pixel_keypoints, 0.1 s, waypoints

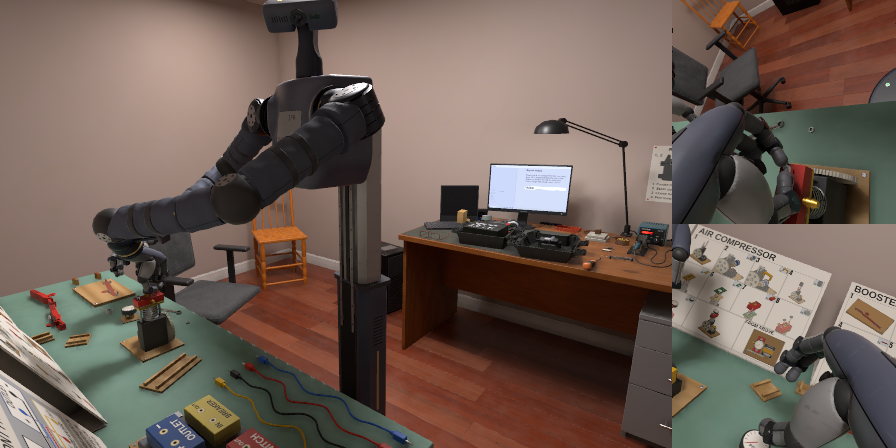R -586 140 1183, 7 92 -38, -53 -29 -80, 46, tips 15 16 124, 24 77 126, 7 77 126, -10 40 66, -21 39 60. L -440 168 1023, 2 97 23, -13 23 -96, 0, tips 17 -35 106, 19 -55 108, 7 -45 63, -10 -43 56, -22 -42 51. Base. Camera 1383, -2 -97 -23

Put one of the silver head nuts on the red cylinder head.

R299513500306575503282568497t500500500i500500500m500501500r500500500l500500500 L315531500319603501324599500t500501500i500499500m500500500r500501500l500500500 B500500499
